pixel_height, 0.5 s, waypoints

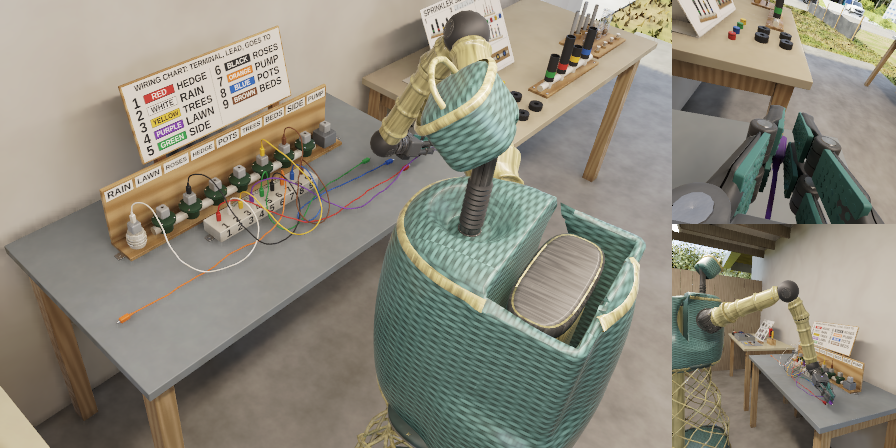R 372 1273 1899, 72 39 58, 63 0 -78, 12. Base. Camera 1355, 3 65 76, 100 -5 0

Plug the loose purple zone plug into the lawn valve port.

R391132174487561531488 B500500500
